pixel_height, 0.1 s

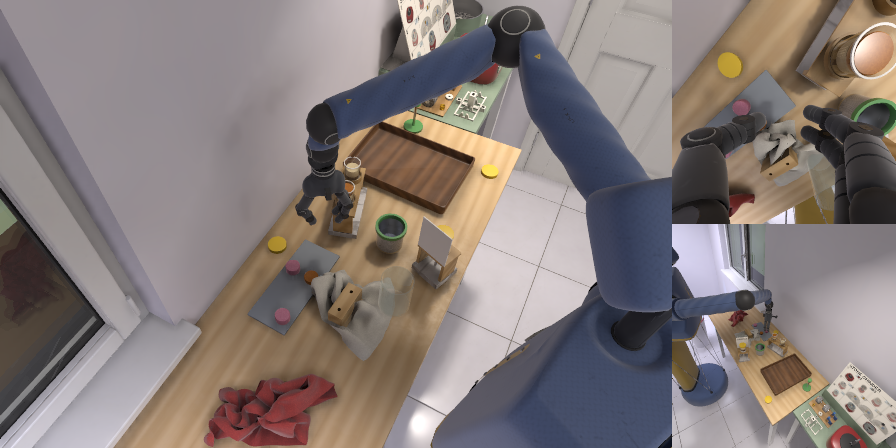R -36 1115 893, 0 100 0, 96 0 28, 48, tips 0 -36 176, 15 34 178, -15 35 178. Base. Camera 1294, 0 79 61, 100 0 0

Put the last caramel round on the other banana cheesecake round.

R319230151500482500499t500500500i500501500m500500500 B500500500
